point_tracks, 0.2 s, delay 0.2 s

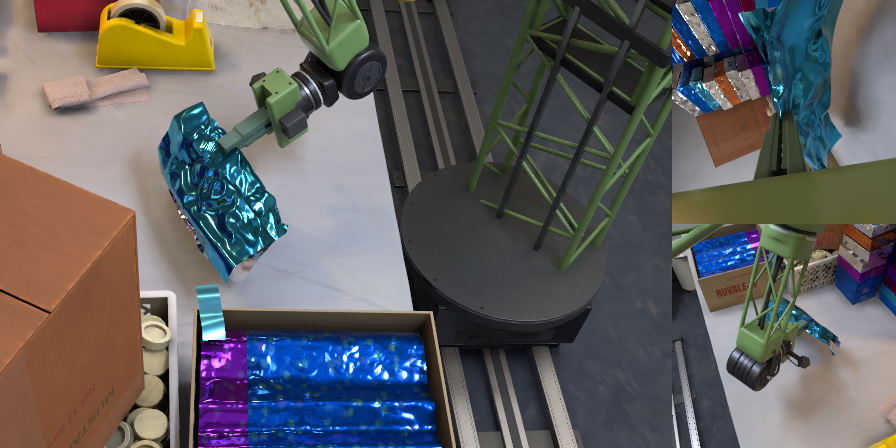R -169 -103 1321, -78 58 -25, 11 51 85, 2. Base. Camera 1821, 13 -66 -74
0: (283.5, 105.2, 1.351)
1: (215.8, 146.8, 1.312)
2: (219.2, 155.5, 1.330)
base: (0.000, 0.000, 0.000)

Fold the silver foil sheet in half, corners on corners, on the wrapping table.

0: (282.3, 123.8, 1.380)
1: (215.0, 156.6, 1.327)
2: (216.3, 165.6, 1.343)
